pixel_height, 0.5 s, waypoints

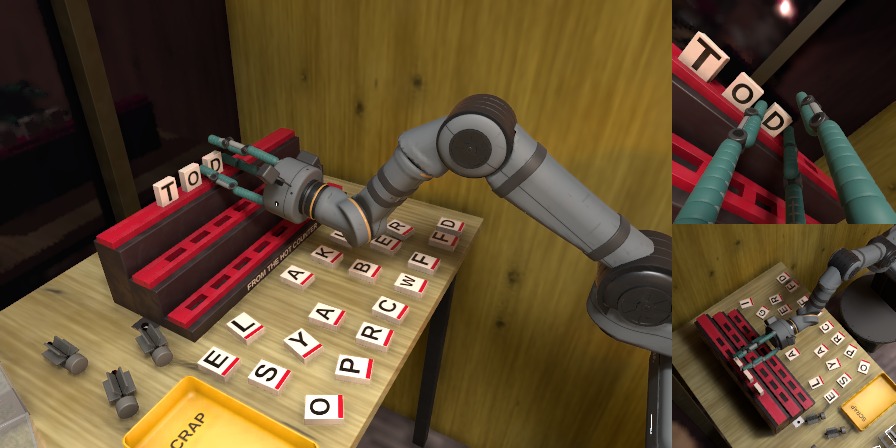R -216 392 806, -86 -13 49, 12 -99 -6, 49. Base. Camera 571, 0 55 83, 100 0 0

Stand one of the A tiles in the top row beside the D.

R235157191484493470500 B500500500
